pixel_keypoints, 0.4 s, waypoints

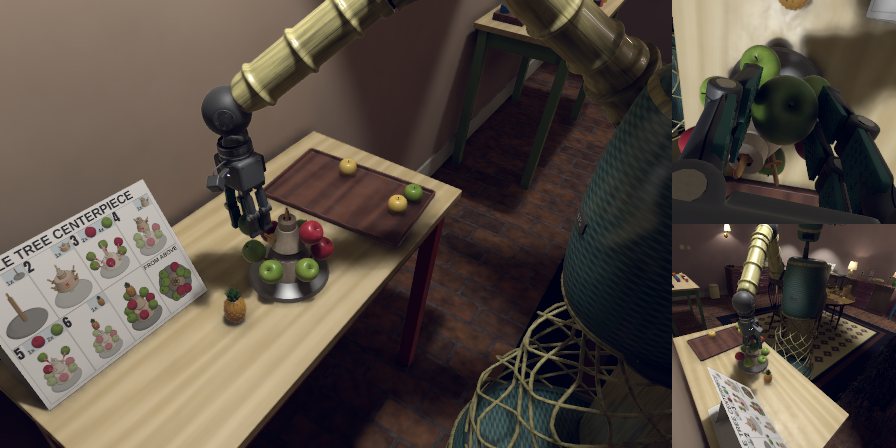R -169 -8 1040, 9 82 57, -72 -34 60, 44. Camera 866, 3 -76 -65

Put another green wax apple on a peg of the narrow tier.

R404421504424507505407493501
